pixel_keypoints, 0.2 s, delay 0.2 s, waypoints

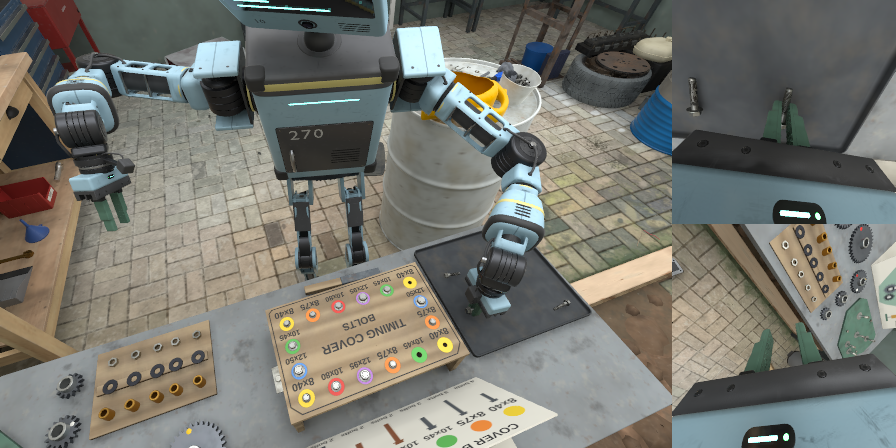R -501 -5 764, 7 90 42, -8 43 -90, 33. L 364 223 874, 2 63 77, 22 75 -62, 8. Base. Camera 838, -2 -64 -77

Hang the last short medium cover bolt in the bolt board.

R262420499290488500274503500 L654587486640626490637616484 B500500500
